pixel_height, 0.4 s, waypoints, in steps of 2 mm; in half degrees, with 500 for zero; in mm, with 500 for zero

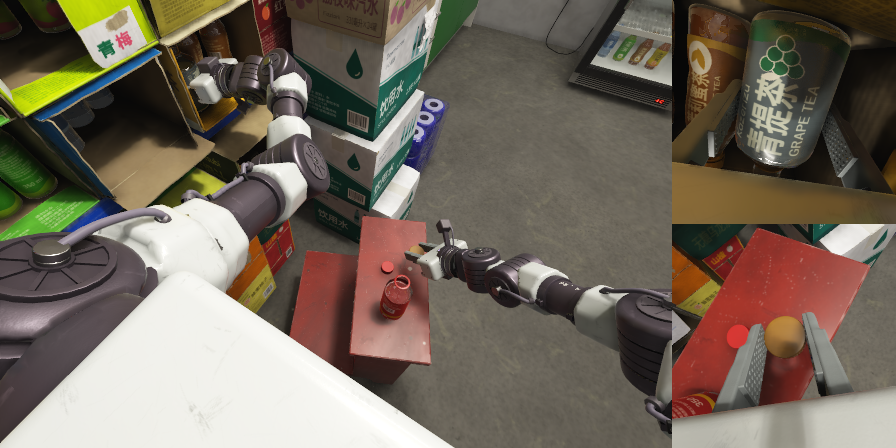R 201 742 419, -38 71 59, 84 0 54, 37. L -355 441 703, -87 26 42, -44 0 -90, 79. Camera 1297, 0 83 56, 100 0 0

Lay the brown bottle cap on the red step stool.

R411255263500498501491 L185081427500500500515
